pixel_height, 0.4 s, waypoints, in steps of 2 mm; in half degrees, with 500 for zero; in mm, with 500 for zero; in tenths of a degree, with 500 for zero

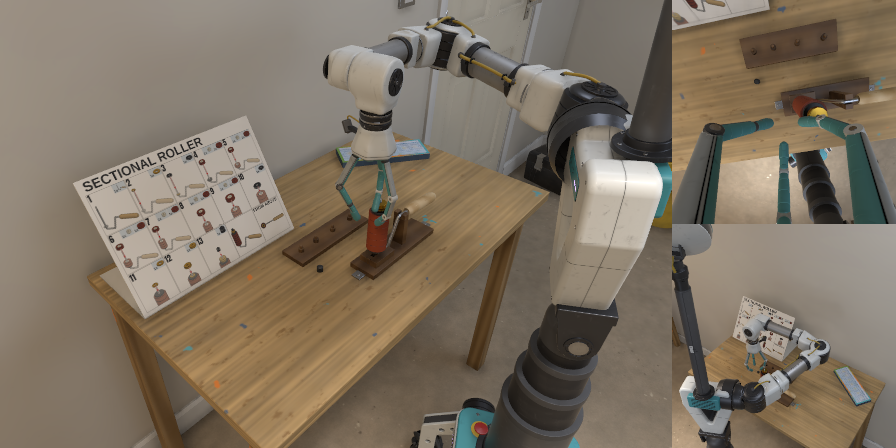R 74 606 853, 0 100 0, 99 0 13, 41, tips 0 -25 200, 26 16 200, -21 12 199. Base. Camera 1555, 0 59 80, 100 -1 0

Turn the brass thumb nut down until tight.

R369217472499500500522t500500500i523521503m500500500 B500500500
